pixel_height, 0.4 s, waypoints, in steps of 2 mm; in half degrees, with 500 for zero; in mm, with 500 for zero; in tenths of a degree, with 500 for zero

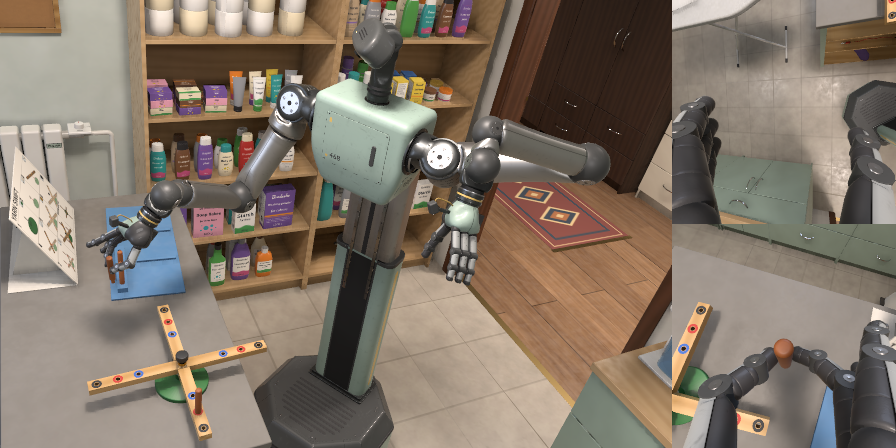R -439 1053 1247, -52 77 -37, -68 -12 72, 10, tips 0 -14 144, 23 84 143, 0 14 146, -23 78 145. L 356 801 1079, -21 91 -36, -30 29 91, 126, tips 0 76 145, 23 -74 147, 0 -74 147, -23 -74 147. Base. Camera 2151, 8 56 83, 99 -14 0

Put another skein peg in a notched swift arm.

R109307540496478498490t500514494i500505497m500477490r500500500 L442263675 B500500500
